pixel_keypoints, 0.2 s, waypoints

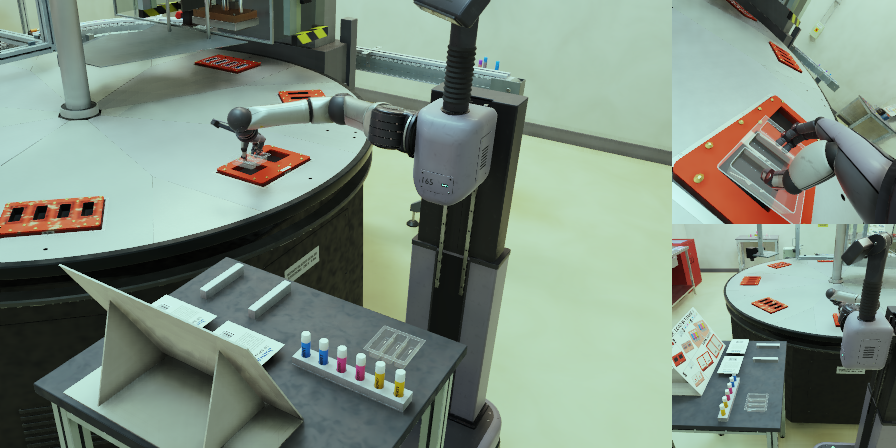R -264 -207 2120, -19 77 61, 52 -45 73, 33, tips 13 17 104, 20 62 105, 5 62 105, -9 36 48. Base. Camera 1791, 3 -88 -47

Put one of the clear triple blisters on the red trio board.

R419347502410401505418393500t501511499i499496499m500496499r500499501 B500500500
